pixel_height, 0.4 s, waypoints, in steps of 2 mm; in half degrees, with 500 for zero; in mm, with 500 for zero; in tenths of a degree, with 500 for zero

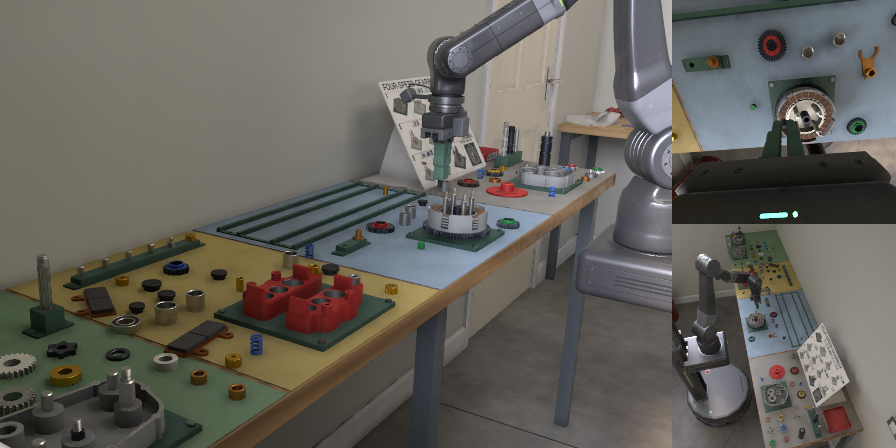R 216 297 1427, 0 100 0, 54 0 84, 7. Base. Camera 1283, 1 27 96, 100 -3 0

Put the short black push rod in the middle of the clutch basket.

R460171492500501500493 B500500500
